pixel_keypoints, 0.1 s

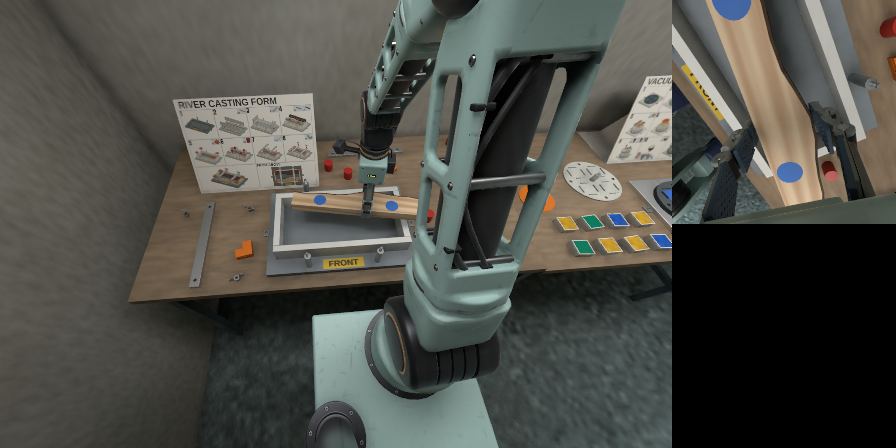R 86 -65 709, 1 53 85, 12 -85 52, 68. Base. Head -5 58. Camera 1552, 0 -53 -85

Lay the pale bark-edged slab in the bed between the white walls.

R521434501519495504516461498
